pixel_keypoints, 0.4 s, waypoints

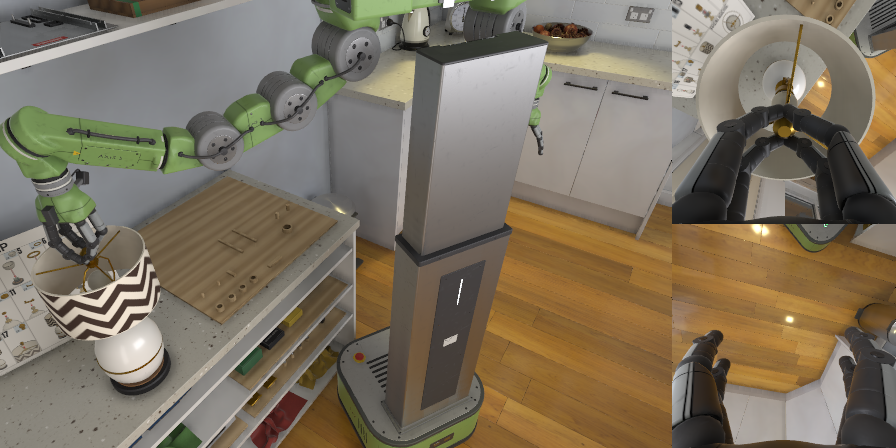R 640 -273 1623, 2 79 61, -94 -19 28, 126, tips 18 -74 147, 18 74 147, -18 74 147, -18 -74 147. L -491 55 910, 2 79 61, 100 2 -7, 0, tips 19 4 146, 18 -6 147, -18 -5 146, -18 5 146. Base. Camera 1734, -3 -79 -61

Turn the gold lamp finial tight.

R688335500i500500500m500500500r500500500 L228465500252544494250536507t499487493i500520490m500518490r500481490 B500500500
